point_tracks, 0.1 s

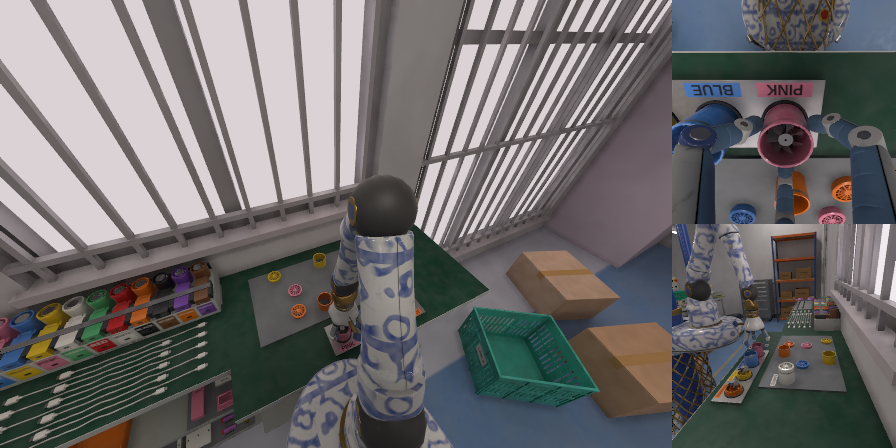R 23 347 750, 0 77 63, -100 -6 8, 54, tips 0 -34 145, 31 19 146, -30 19 146. Base. Camera 1549, 0 -77 -63
0: (342.6, 307.4, 0.675)
1: (352.9, 327.7, 0.748)
2: (330.9, 325.5, 0.753)
3: (0.000, -0.034, 0.145)
4: (0.031, 0.019, 0.146)
5: (-0.030, 0.019, 0.146)
base: (0.000, 0.000, 0.000)

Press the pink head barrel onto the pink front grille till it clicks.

0: (342.5, 303.6, 0.663)
1: (353.7, 324.6, 0.736)
2: (330.0, 322.3, 0.742)
3: (0.000, -0.036, 0.144)
4: (0.032, 0.020, 0.145)
5: (-0.031, 0.020, 0.145)
